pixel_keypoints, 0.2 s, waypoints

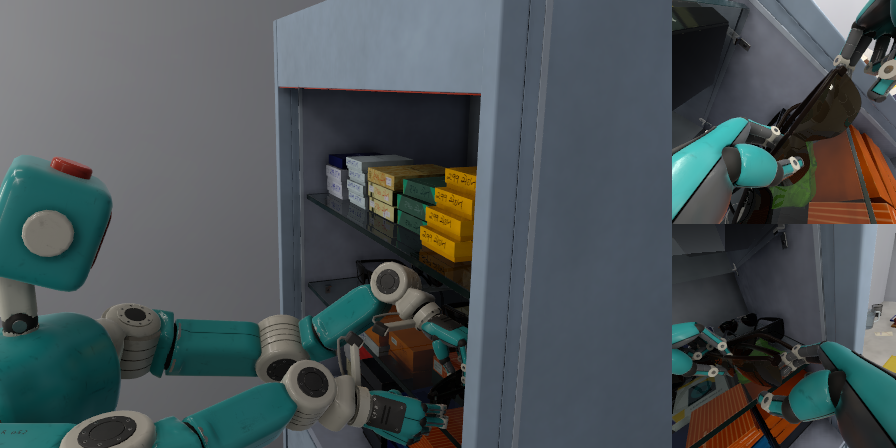R 109 222 718, 57 22 79, 79 15 -60, 25, tips 10 13 82, 16 48 83, 4 48 83, -6 26 43, -14 25 39. L 166 207 778, 22 97 -11, -68 24 69, 1, tips 10 -25 82, 16 -36 83, 4 -36 83, -6 -27 39, -14 -27 36. Camera 435, 0 -97 -23

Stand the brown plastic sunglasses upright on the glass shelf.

R513787463552771471587793466t500500500i499500500m500500500r500500500l500500500 L597596511615727510626726514t500492497i500502500m499505498r500500500l500500500
